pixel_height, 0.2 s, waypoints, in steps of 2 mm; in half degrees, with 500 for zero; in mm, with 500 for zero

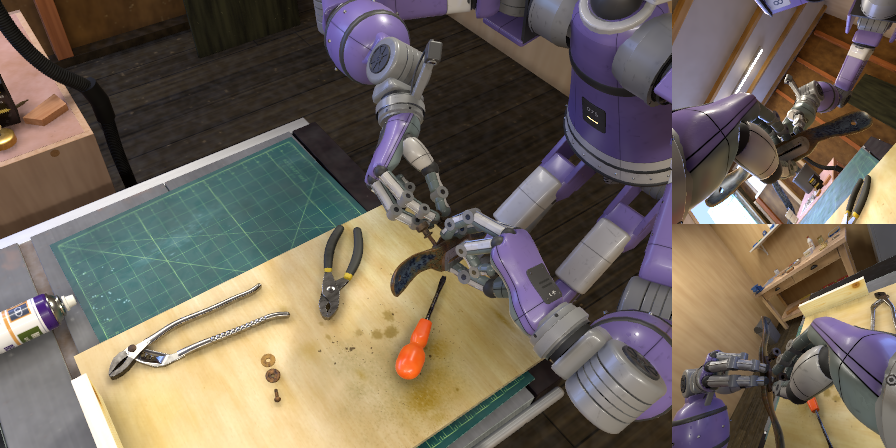R 124 552 503, 58 38 -72, -79 6 -61, 7, tips 14 34 124, 24 55 125, 6 57 125, -11 43 56. L 147 566 450, -67 49 56, 9 80 -59, 24, tips 15 -30 124, 24 -67 125, 6 -71 125, -10 -43 55. Camera 1618, 0 75 66, 100 -1 0

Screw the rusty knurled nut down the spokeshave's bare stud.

R432211533519512478493t501512496i498493497m500494498r500500500 L456252526500500500485t501477492i499507499m500518492r500501501
